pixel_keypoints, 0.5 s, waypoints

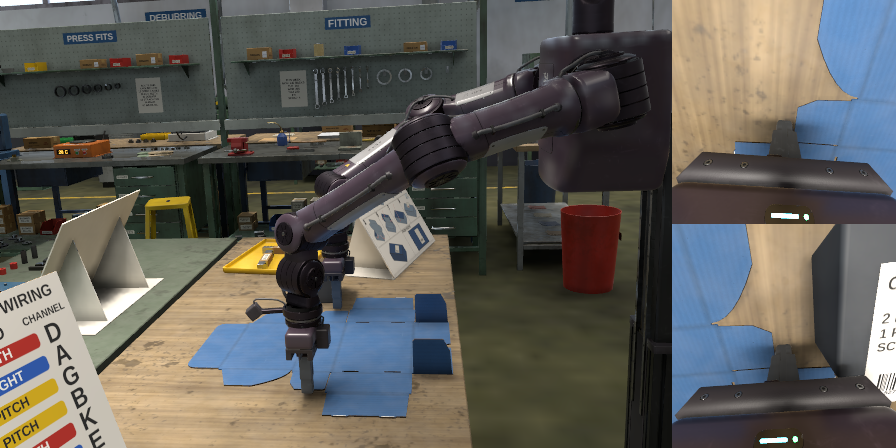R 3 192 1642, 5 97 23, 13 -23 96, 0. L -51 291 1221, 5 97 22, 13 -23 97, 0. Base. Camera 575, -5 -97 -23

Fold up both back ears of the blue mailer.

R498551495500625494501621495 L469647511474735512471745508 B500500500
